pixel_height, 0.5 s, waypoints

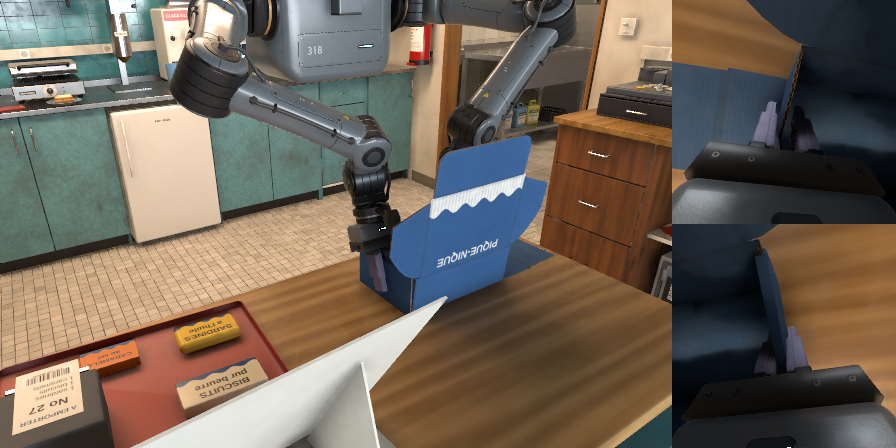R 84 503 830, 18 94 -29, -85 0 -53, 13. L 301 508 935, 23 90 -38, -85 -1 -53, 23. Base. Camera 537, -1 41 91, 100 2 0

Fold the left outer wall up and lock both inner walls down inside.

R384282035501500500487 L476215106510500506477 B500500500
